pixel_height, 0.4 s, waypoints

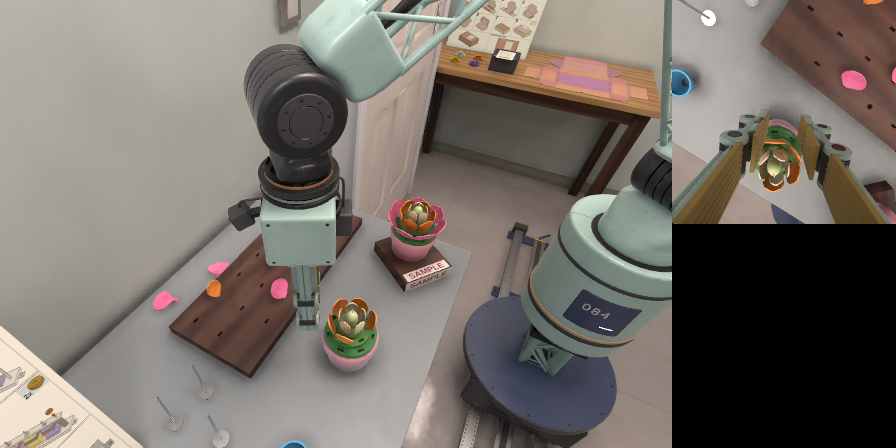R -30 496 341, 2 100 0, -2 0 100, 39. Camera 636, 2 68 73, 100 -3 0

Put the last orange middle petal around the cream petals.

R233277112500534499500
